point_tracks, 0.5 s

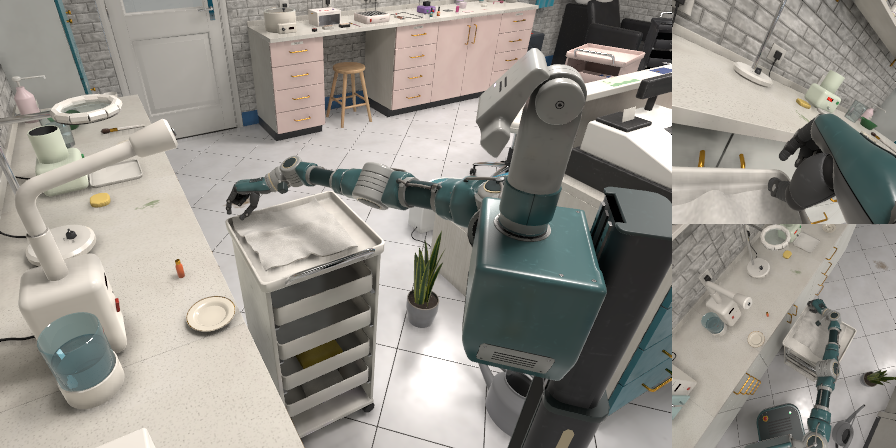R -302 -32 1354, -46 81 36, -89 -41 -21, 13, tips 15 27 124, 15 67 126, 6 44 72, -10 40 66, -22 39 60. Camera 1610, -1 -82 -57
0: (250.7, 178.6, 1.310)
1: (240.5, 214.5, 1.357)
2: (230.2, 210.0, 1.350)
3: (0.015, 0.027, 0.124)
4: (0.015, 0.067, 0.126)
5: (0.006, 0.044, 0.072)
6: (-0.010, 0.040, 0.066)
7: (-0.022, 0.039, 0.060)

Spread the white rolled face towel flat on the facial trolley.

0: (255.5, 167.8, 1.274)
1: (244.7, 205.2, 1.320)
2: (234.9, 200.2, 1.317)
3: (0.015, 0.028, 0.125)
4: (0.015, 0.065, 0.126)
5: (0.006, 0.044, 0.073)
7: (-0.021, 0.039, 0.059)
